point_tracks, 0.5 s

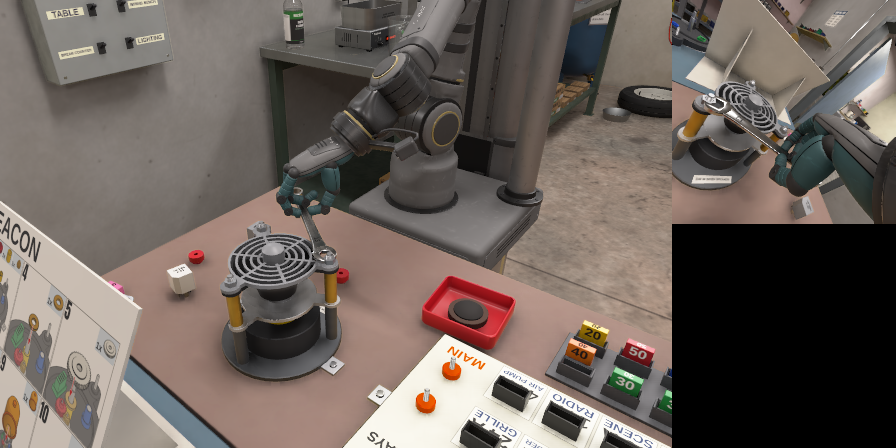R -45 -9 668, -17 91 38, -94 -4 -34, 0, tips 15 31 89, 15 48 92, 5 28 69. Base. Camera 470, -2 -85 -52
0: (316.0, 129.7, 0.623)
1: (309.1, 217.0, 0.671)
2: (294.9, 216.3, 0.665)
3: (0.015, 0.031, 0.089)
4: (0.015, 0.048, 0.092)
5: (0.005, 0.028, 0.069)
base: (0.000, 0.000, 0.000)

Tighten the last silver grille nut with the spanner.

0: (329.4, 130.9, 0.616)
1: (324.0, 218.2, 0.668)
2: (309.1, 217.0, 0.664)
3: (0.018, 0.049, 0.076)
4: (0.021, 0.028, 0.076)
